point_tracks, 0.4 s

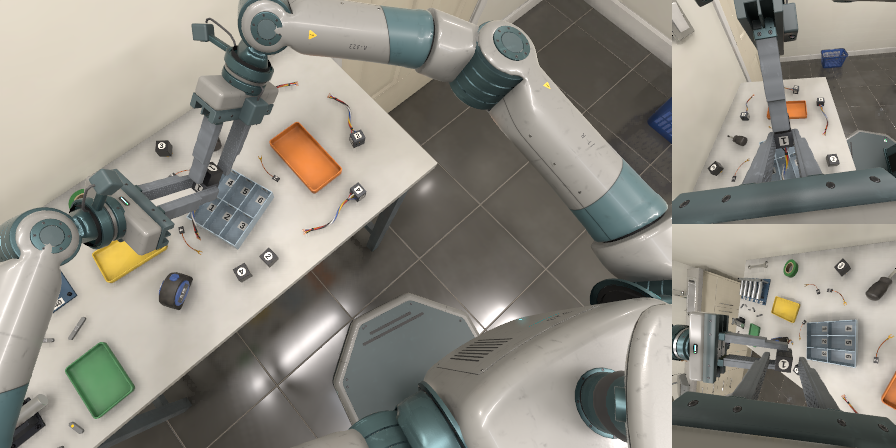R -212 -92 657, -46 69 56, 48 -33 81, 52. L -232 -64 672, 48 -33 82, 75 64 -18, 30. Base. Camera 840, 3 -30 -95
0: (232.3, 108.3, 0.591)
1: (194.0, 173.8, 0.628)
2: (225.5, 164.6, 0.687)
10: (140.3, 206.2, 0.574)
11: (211.5, 195.1, 0.667)
12: (191.9, 177.3, 0.676)
base: (0.000, 0.000, 0.000)

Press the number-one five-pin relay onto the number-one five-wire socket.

0: (244.9, 73.8, 0.559)
1: (204.0, 145.0, 0.597)
2: (236.1, 137.9, 0.655)
10: (134.5, 216.1, 0.573)
11: (201.9, 200.7, 0.671)
12: (185.0, 189.0, 0.679)
